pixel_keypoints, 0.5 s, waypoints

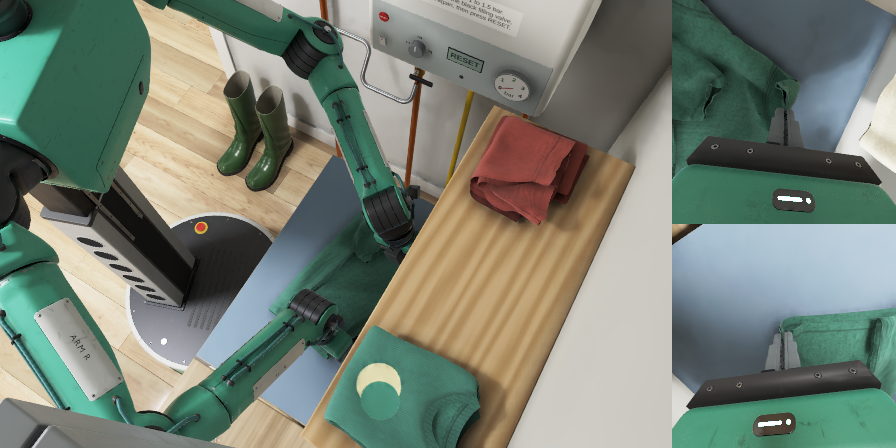R -5 262 1208, 18 49 85, -75 -49 44, 3. L 173 86 1226, 38 53 75, 74 31 -59, 3. Base. Camera 2142, -6 -40 -91

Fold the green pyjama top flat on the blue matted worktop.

R473640504494679498488672497 L538491501564536500557534497 B500500500
